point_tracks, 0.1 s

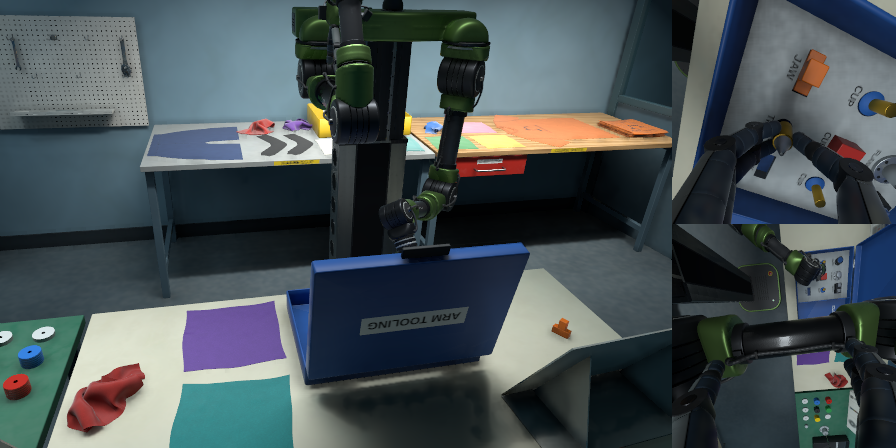R 0 -406 1265, -3 90 44, 21 44 -87, 126, tips 0 -75 146, 12 74 147, -12 74 147. L 190 203 1428, -5 89 45, 51 41 -75, 12, tips 0 16 145, 12 -12 146, -12 -14 147. Base. Camera 864, 3 -90 -44
0: (336.4, 10.5, 1.212)
1: (329.0, 57.6, 1.329)
2: (341.4, 66.9, 1.202)
3: (0.000, -0.075, 0.146)
4: (0.012, 0.074, 0.147)
5: (-0.012, 0.074, 0.147)
10: (406.7, 257.9, 1.374)
11: (405.2, 297.1, 1.416)
12: (398.4, 291.3, 1.440)
13: (0.000, 0.016, 0.145)
14: (0.012, -0.012, 0.146)
15: (-0.012, -0.014, 0.147)
base: (0.000, 0.000, 0.000)

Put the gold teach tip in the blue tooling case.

0: (336.5, 10.4, 1.212)
1: (329.0, 57.6, 1.329)
2: (341.4, 66.8, 1.202)
10: (407.7, 258.1, 1.375)
11: (404.0, 296.2, 1.421)
12: (399.7, 292.5, 1.436)
13: (0.000, 0.005, 0.141)
14: (0.012, -0.004, 0.142)
15: (-0.012, -0.004, 0.143)
